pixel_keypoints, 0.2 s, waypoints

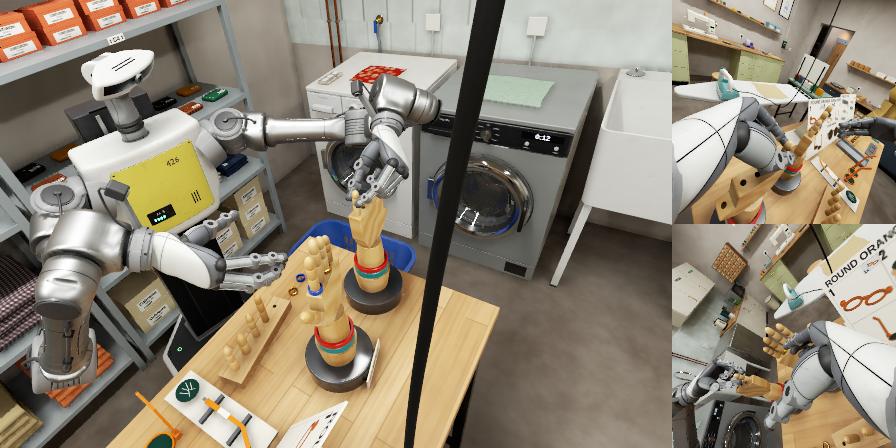R -130 21 625, 67 -31 67, 67 64 -38, 104, tips 9 -10 133, 25 112 135, 7 113 135, -11 113 131. L 38 -49 716, -60 79 5, -56 -47 68, 2, tips 17 -39 134, 18 -65 135, 7 -48 68, -11 -47 60. Base. Camera 728, -12 -75 -65

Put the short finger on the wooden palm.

R348561500396481500442557500 L560380500517456498522461503t500500500i500500500m500500500r500500500
